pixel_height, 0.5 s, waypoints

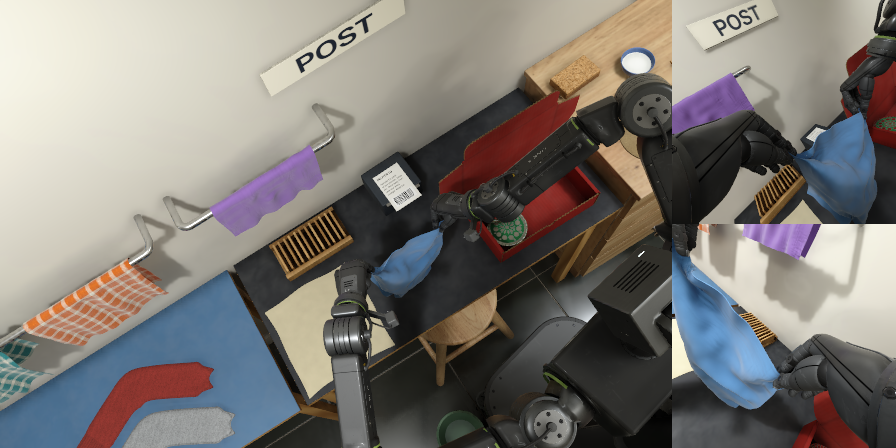R -16 1268 453, -22 94 -25, -77 -2 63, 0, tips 13 37 105, 20 43 106, 5 41 107, -11 38 102, -23 40 92. L -165 1186 335, 18 92 34, 19 31 -93, 0, tips 11 -39 105, 19 -43 106, 2 -42 106, -11 -38 102, -24 -40 92. Base. Camera 1502, -18 92 35, 98 19 0

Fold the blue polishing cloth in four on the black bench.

R440219275528511483501t503526488i496484493m499491495r500500500l500500500 L360274288514495474500t505475489i497517493m502509495r500499500l500500500 B500500500
